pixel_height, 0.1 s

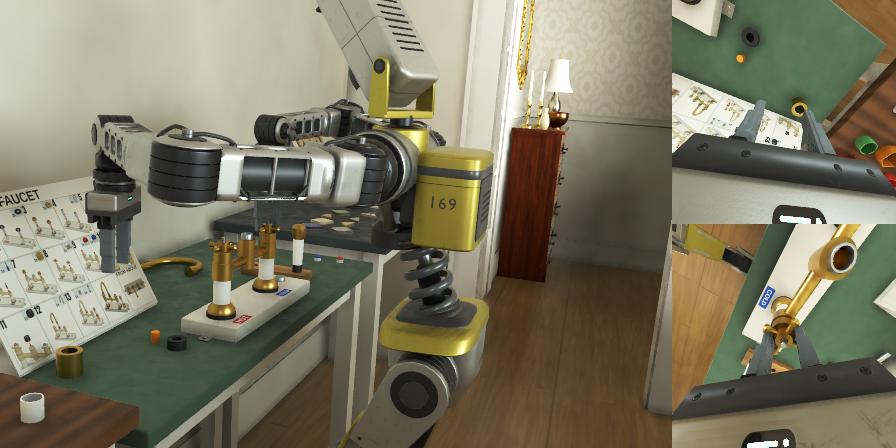R -129 327 1521, 0 100 0, -90 0 -43, 30. L -345 321 1143, 0 100 0, -9 0 -100, 51. Base. Camera 502, 1 20 98, 100 -6 0

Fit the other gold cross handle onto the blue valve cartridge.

R267225174500501500517 L115260182 B500500500
